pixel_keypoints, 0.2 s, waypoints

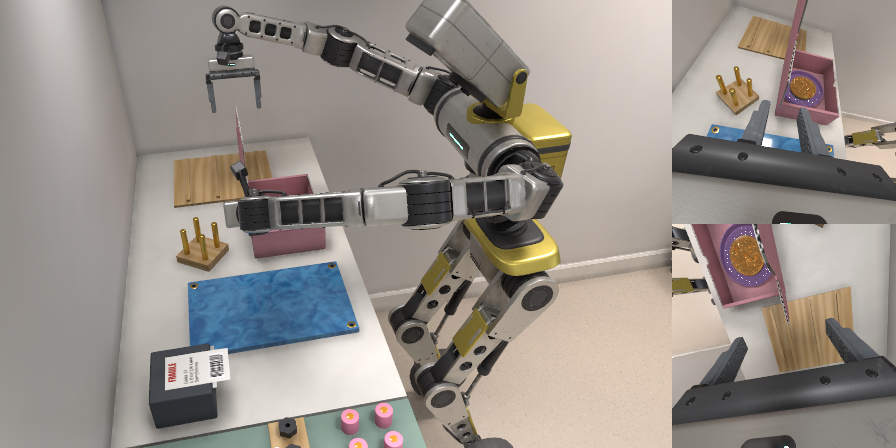R -254 -303 1535, 5 90 43, -98 13 -16, 102. L -174 -29 1252, -18 -6 98, 98 -13 17, 36. Base. Camera 934, 0 -81 -59

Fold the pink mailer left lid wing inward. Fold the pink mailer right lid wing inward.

R393251498423320499375326499 L418481500 B500500500
